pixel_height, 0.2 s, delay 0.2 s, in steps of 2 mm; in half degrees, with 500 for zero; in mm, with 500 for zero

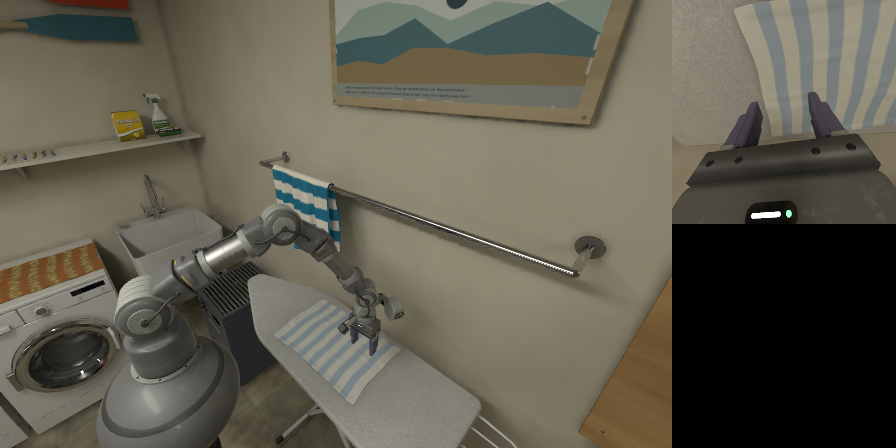R 65 831 711, -1 100 -1, -75 0 67, 65. Camera 1831, -2 46 89, 100 3 0

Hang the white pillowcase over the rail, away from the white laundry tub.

R366347493501502498500
